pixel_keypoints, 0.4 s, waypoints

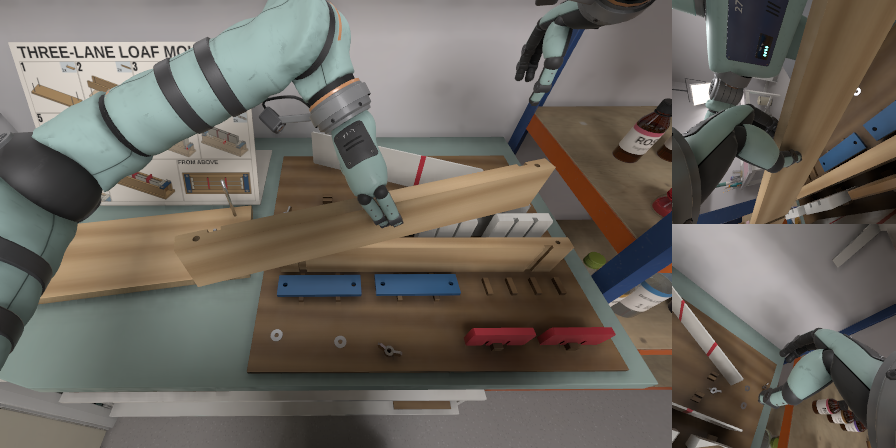R 266 -192 413, 0 64 77, 17 -75 63, 55, tips 13 5 105, 18 72 106, 3 73 105. L 59 -17 368, 45 49 75, -24 -74 63, 13, tips 14 -25 104, 17 -51 105, 5 -51 106. Base. Head 0 40. Camera 466, 0 -65 -76

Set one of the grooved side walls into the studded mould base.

R746131502697305514687276490t500514499i500489499m500492500 L477382478514460502523474531t503463480i499525487m499515493 B500500500 E500500
